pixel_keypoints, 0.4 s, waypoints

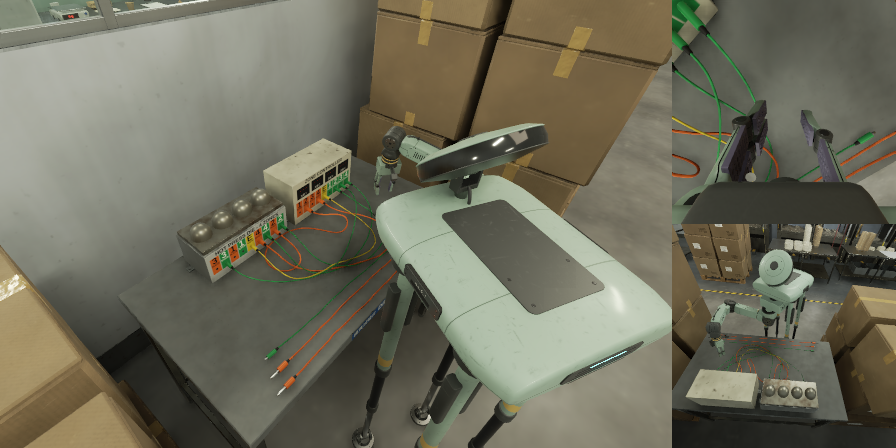R 195 -148 1453, -5 64 77, 98 -10 14, 44. Base. Camera 952, 3 -75 -67

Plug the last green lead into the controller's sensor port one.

R575419484563452491579456476 B500500500
